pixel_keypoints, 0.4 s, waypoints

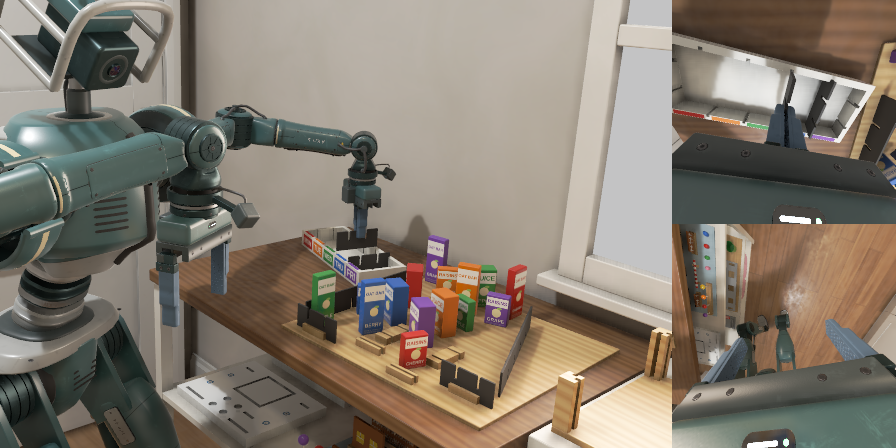R -184 99 1034, -4 96 29, -36 26 -90, 110. L 56 19 1873, -4 96 29, 43 28 -86, 3. Base. Camera 647, 4 -96 -29

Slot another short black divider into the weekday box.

R360481500 L525444502525519503521516500 B500500500
